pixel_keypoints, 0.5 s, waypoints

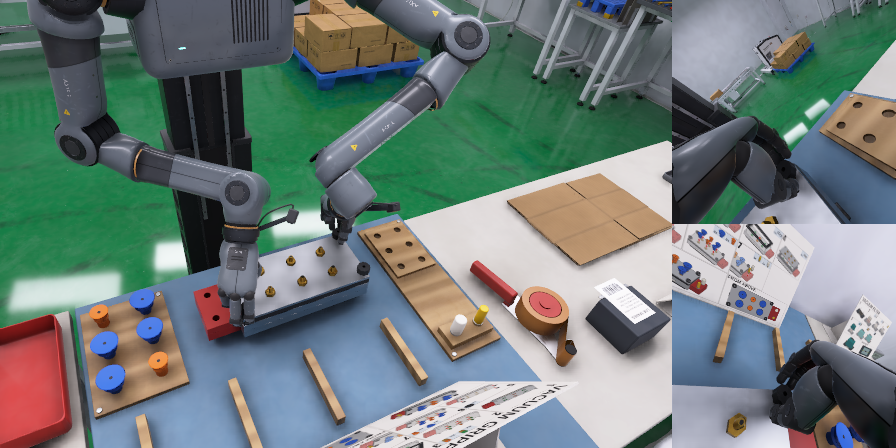R -166 158 867, -7 73 68, -5 68 -73, 30, tips 15 22 123, 25 68 124, 6 69 124, -13 42 57. L 7 17 1039, -9 73 68, 21 68 -71, 30, tips 17 -24 123, 26 -70 125, 6 -70 124, -13 -42 58. Base. Camera 821, 9 -73 -68

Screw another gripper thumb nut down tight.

R408561500410607501414641500t502499500i500504500m500503500r500499509 L507448501509521502496498501t500503500i501498500m500498500r500502509 B500500500
